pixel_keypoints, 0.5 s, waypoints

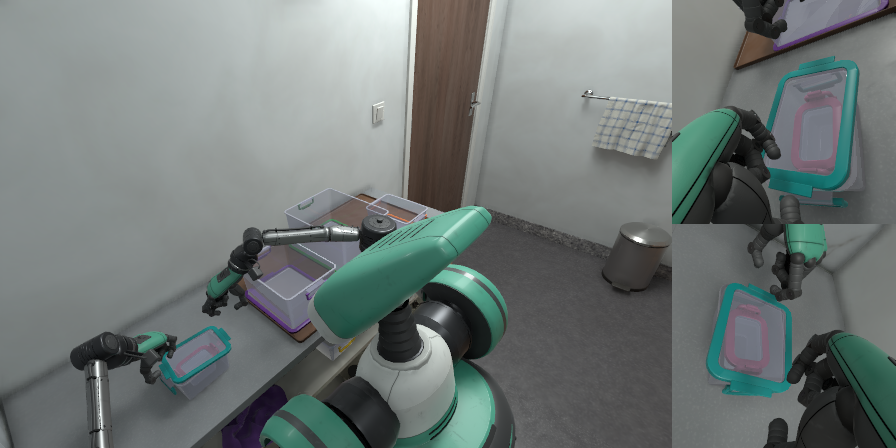R -293 241 996, 5 85 53, -92 25 -31, 21, tips 16 22 106, 17 72 108, 6 43 74, -10 40 66, -22 39 60. L -421 352 898, 6 83 55, -19 55 -81, 22, tips 16 -21 106, 17 -73 107, 7 -43 74, -10 -40 66, -22 -39 59. Base. Camera 866, -6 -84 -54

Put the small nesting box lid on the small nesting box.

R370603505389645508371657502t500499500i500501500m500500500r500500500l500500500 L309666502320726501331705500t500500500i500500500m500500500r500500500l500500500 B500500500
